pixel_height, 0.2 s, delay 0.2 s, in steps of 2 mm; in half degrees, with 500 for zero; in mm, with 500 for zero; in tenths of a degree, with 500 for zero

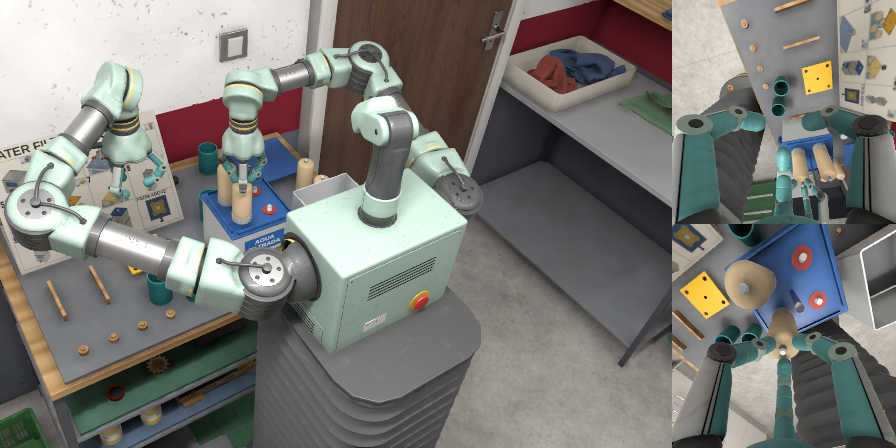R -107 974 1153, 0 100 0, 91 0 -41, 25, tips 0 -19 145, 18 9 147, -18 11 147. L -319 907 1024, 0 100 0, -76 0 65, 43, tips 0 30 132, 26 -15 132, -26 -15 132. Base. Camera 2065, 7 68 73, 99 -11 0

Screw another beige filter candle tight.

R241181544500615501485t500501500i492498497m508495497 L131186579t500500500i500500500m500500500 B500500500
